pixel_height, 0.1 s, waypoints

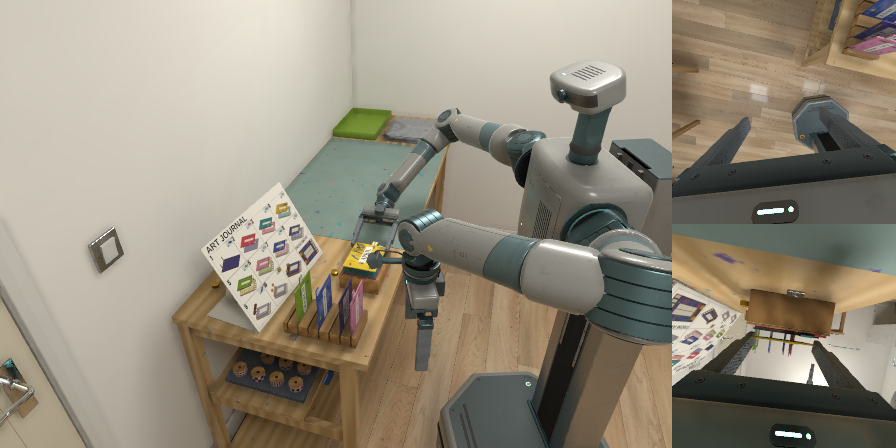R 76 935 1293, -32 26 -91, 95 1 -33, 107. L 132 724 678, 0 100 0, -1 0 100, 128. Base. Camera 1013, -2 55 84, 100 4 0

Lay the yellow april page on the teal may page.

R370244086506501498488 L415337289500500500500 B500500500
